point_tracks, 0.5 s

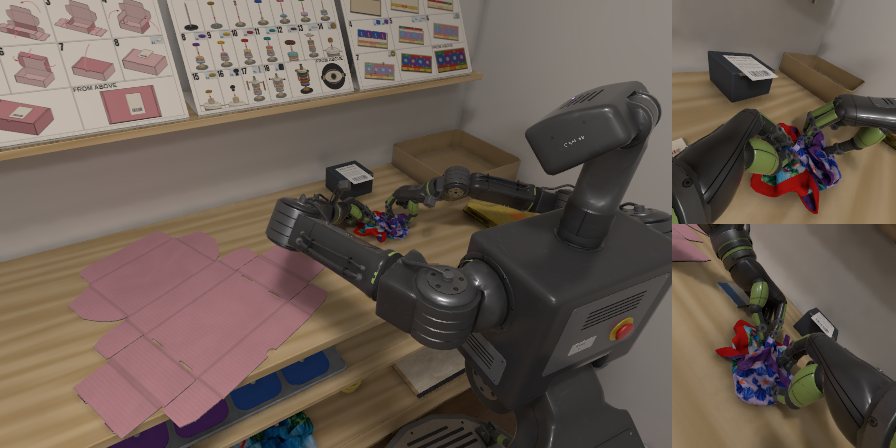R 182 -15 1242, -20 73 65, -79 -52 34, 30, tips 15 24 125, 24 70 125, 6 69 125, -10 40 66, -22 39 59. L 105 -10 1235, 81 47 36, 3 57 -82, 0, tips 16 -42 123, 24 -52 126, 6 -49 123, -9 -38 58, -20 -38 55. Base. Camera 1466, 2 -82 -57
0: (409.6, 185.9, 1.164)
1: (403.8, 222.4, 1.234)
2: (389.6, 213.6, 1.251)
3: (0.015, 0.024, 0.125)
4: (0.024, 0.070, 0.125)
5: (0.006, 0.069, 0.125)
6: (-0.010, 0.040, 0.066)
7: (-0.022, 0.039, 0.059)
10: (338.0, 199.5, 1.192)
11: (371.3, 221.6, 1.227)
12: (370.6, 217.7, 1.243)
13: (0.016, -0.042, 0.123)
14: (0.024, -0.052, 0.126)
15: (0.006, -0.049, 0.123)
16: (-0.009, -0.038, 0.058)
17: (-0.020, -0.038, 0.055)
base: (0.000, 0.000, 0.000)

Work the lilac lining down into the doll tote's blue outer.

0: (409.0, 187.7, 1.167)
1: (401.7, 223.0, 1.239)
2: (390.5, 216.1, 1.252)
3: (0.015, 0.030, 0.125)
4: (0.024, 0.066, 0.125)
5: (0.006, 0.064, 0.125)
7: (-0.021, 0.039, 0.059)
10: (338.0, 199.6, 1.192)
11: (371.2, 221.7, 1.227)
12: (370.5, 217.7, 1.243)
13: (0.021, -0.081, 0.099)
14: (0.017, -0.029, 0.114)
15: (0.004, -0.032, 0.113)
16: (-0.009, -0.038, 0.059)
17: (-0.019, -0.037, 0.055)
